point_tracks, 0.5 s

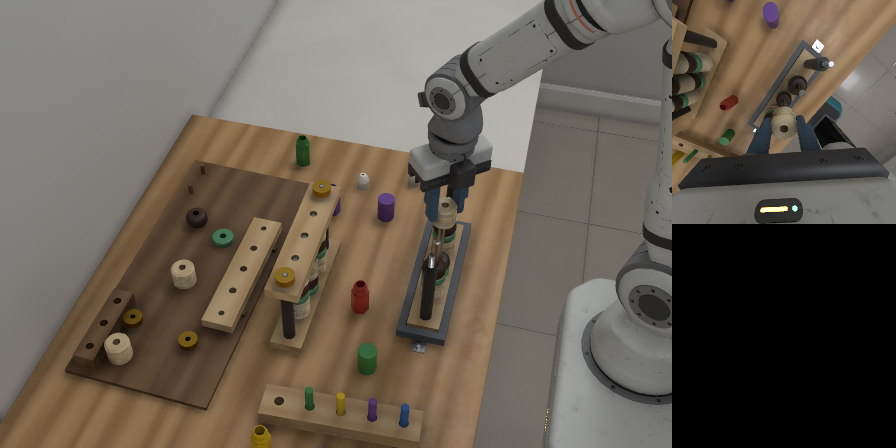R 164 -24 1284, 1 70 72, 91 -31 28, 34. Base. Camera 1082, -1 -69 -72
0: (450.7, 146.2, 1.198)
1: (428.0, 212.3, 1.276)
2: (459.6, 201.4, 1.292)
base: (0.000, 0.000, 0.000)

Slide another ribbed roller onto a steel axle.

0: (446.5, 181.3, 1.247)
1: (434.3, 239.5, 1.330)
2: (446.2, 235.2, 1.336)
